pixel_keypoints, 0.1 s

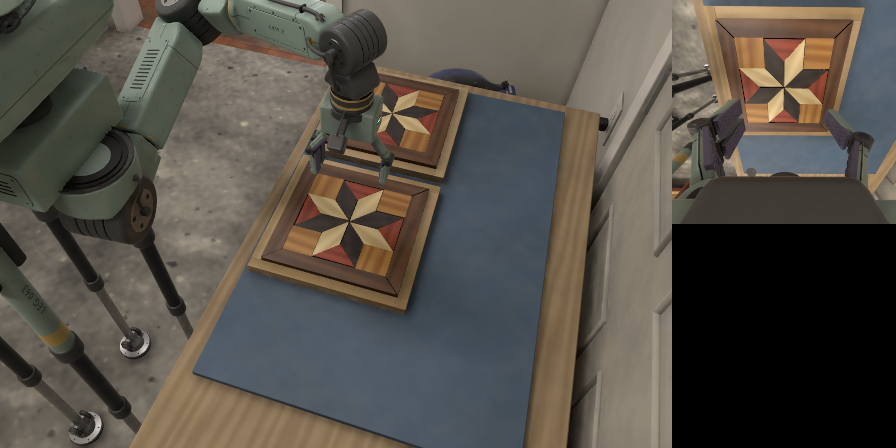R 24 -91 951, 1 61 79, 95 24 -19, 100. Base. Camera 878, 0 -61 -79

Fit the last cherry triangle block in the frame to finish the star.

done
